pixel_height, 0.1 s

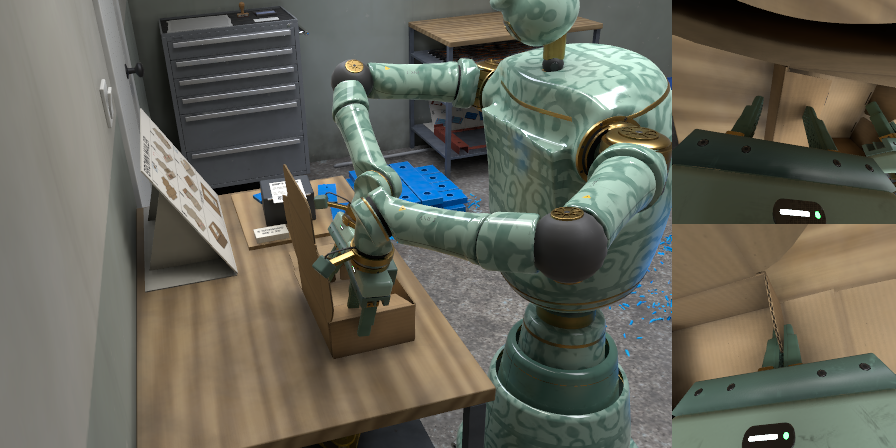R -62 710 1150, -53 83 -15, -26 0 97, 2. L 0 662 939, -18 97 16, -23 -20 95, 56. Base. Camera 736, -3 46 89, 100 6 0

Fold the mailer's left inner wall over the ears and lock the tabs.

R325276023499500500498 L359322059487498511499 B500500500
